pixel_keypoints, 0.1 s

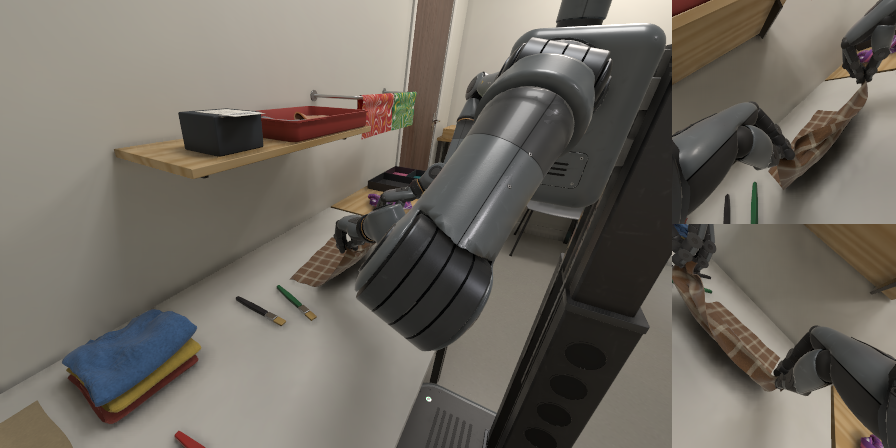R 160 -11 996, -28 83 48, -93 -36 8, 0, tips 14 39 125, 24 51 125, 6 52 126, -13 48 121. L 42 60 801, -11 70 71, 52 65 -55, 0, tips 11 -53 119, 23 -39 119, 6 -59 130, -13 -48 121. Base. Camera 1317, 2 -90 -43

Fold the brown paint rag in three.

R562453504554503501548500501t505525490i499486494m500490495r500500500 L524494504522547499518539500t507493497i500498501m500518491r500500500 B500500500
